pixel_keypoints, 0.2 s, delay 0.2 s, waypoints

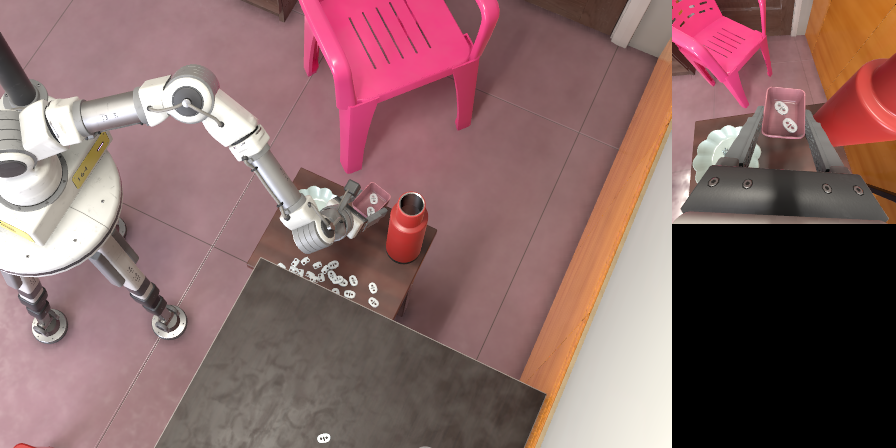R 71 -42 1971, 46 -25 85, 76 60 -23, 54. Camera 1943, 0 -36 -93

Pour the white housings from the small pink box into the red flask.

R507487498521453497544481499
